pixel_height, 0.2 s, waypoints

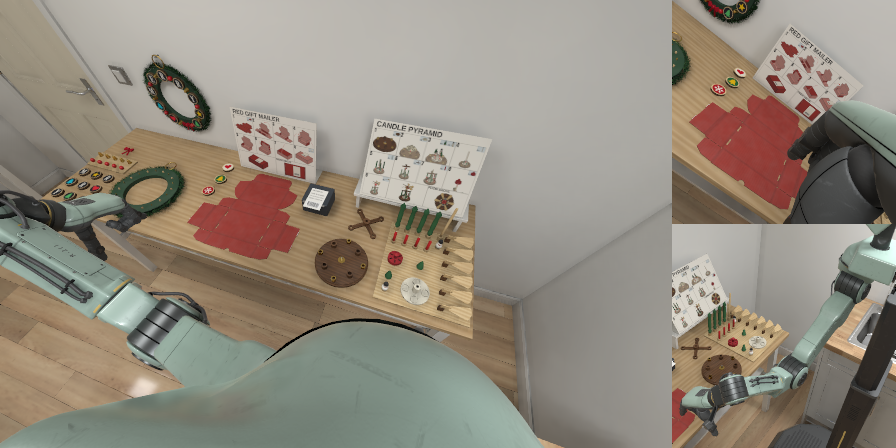R -539 548 378, 0 100 0, 30 0 95, 81, tips 20 -13 147, 20 121 150, 8 53 90, -13 48 80. Base. Camera 936, 0 80 60, 100 0 0

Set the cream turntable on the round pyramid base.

R122233388500500500499t500500500i500504498m500500500r500500500 B537500500
